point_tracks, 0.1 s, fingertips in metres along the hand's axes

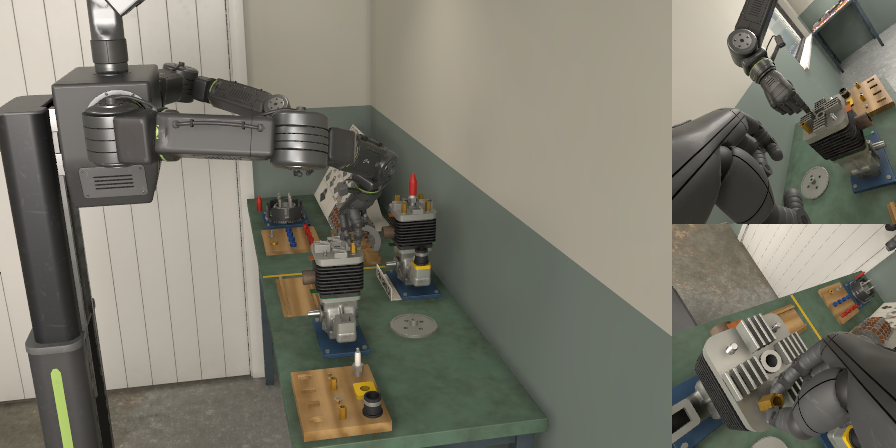R 38 38 1494, 10 98 17, -48 -10 87, 1, tips 10 29 104, 16 49 105, 6 37 58, -8 34 52, -17 33 47. L -75 -114 1693, 18 98 7, -50 3 86, 18, tips 14 -18 90, 14 -60 91, 5 -36 62, -8 -34 55, -18 -32 50. Base. Camera 776, -2 -94 -34
0: (347.2, 185.4, 1.474)
1: (355.4, 241.1, 1.485)
2: (350.4, 239.9, 1.504)
3 thumb: (0.010, 0.029, 0.104)
4 index: (0.016, 0.049, 0.105)
5 middle: (0.006, 0.037, 0.058)
6 ring: (-0.008, 0.034, 0.052)
7 little: (-0.017, 0.033, 0.047)
10: (294.9, 127.7, 1.684)
11: (300.6, 177.1, 1.709)
12: (307.8, 175.8, 1.676)
13 thumb: (0.014, -0.018, 0.090)
14 index: (0.014, -0.060, 0.091)
15 middle: (0.005, -0.036, 0.062)
16 ring: (-0.008, -0.034, 0.055)
17 little: (-0.018, -0.032, 0.050)
base: (0.000, 0.000, 0.000)

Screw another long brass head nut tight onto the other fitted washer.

0: (353.7, 185.0, 1.474)
1: (352.8, 241.3, 1.484)
2: (353.5, 239.6, 1.504)
3 thumb: (0.016, 0.047, 0.098)
4 index: (0.017, 0.032, 0.098)
5 middle: (0.006, 0.037, 0.056)
6 ring: (-0.008, 0.034, 0.050)
7 little: (-0.017, 0.033, 0.046)
10: (294.9, 127.7, 1.684)
11: (300.5, 177.1, 1.709)
12: (307.8, 175.7, 1.676)
15 middle: (0.005, -0.037, 0.062)
17 little: (-0.017, -0.033, 0.050)
